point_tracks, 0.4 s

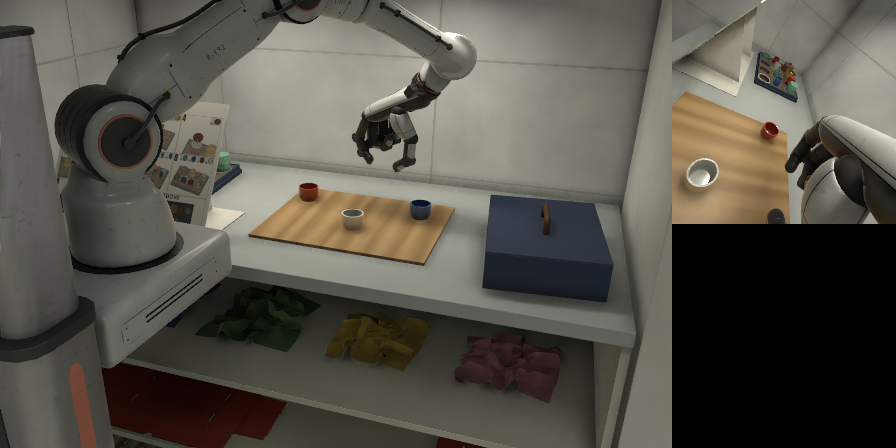R 105 -132 1453, -3 91 42, -77 -29 57, 34, tips 21 28 162, 22 105 163, 9 62 105, -14 57 93, -30 55 84. Base. Camera 580, 0 -92 -40
0: (385.2, 111.9, 1.403)
1: (391.8, 167.2, 1.438)
2: (372.3, 161.5, 1.469)
3: (0.021, 0.028, 0.162)
4: (0.022, 0.105, 0.163)
5: (0.009, 0.062, 0.105)
6: (-0.014, 0.057, 0.093)
7: (-0.030, 0.055, 0.084)
base: (0.000, 0.000, 0.000)

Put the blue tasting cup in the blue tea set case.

0: (419.9, 131.9, 1.396)
1: (426.1, 187.0, 1.430)
2: (406.3, 180.7, 1.463)
3: (0.021, 0.028, 0.161)
6: (-0.014, 0.058, 0.093)
7: (-0.030, 0.055, 0.083)
